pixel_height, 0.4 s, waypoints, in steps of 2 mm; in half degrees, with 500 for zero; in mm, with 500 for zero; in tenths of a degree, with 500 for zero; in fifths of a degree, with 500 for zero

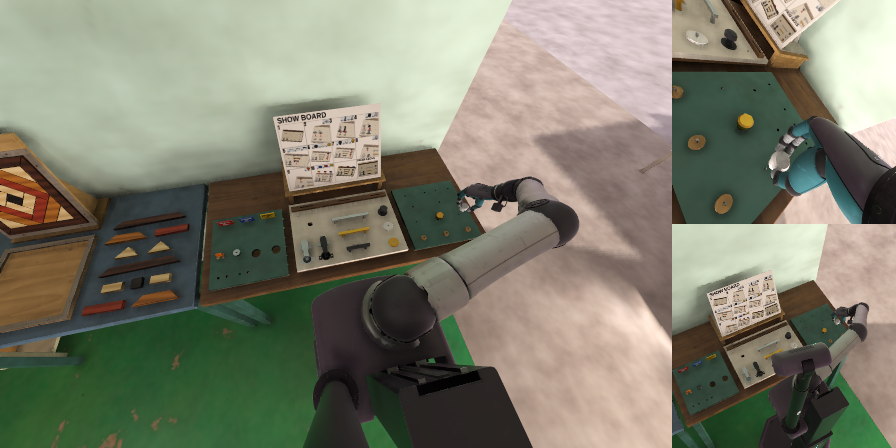R 539 805 548, 0 100 0, -67 0 75, 24, tips 15 25 124, 24 64 126, 6 65 125, -10 41 57, -22 41 52. Base. Head -12 60. Camera 1751, 0 87 50, 100 0 0

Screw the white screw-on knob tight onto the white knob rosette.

R457203488500456500485t502518496i498490497m500493497r500500499l500501499 B500500500
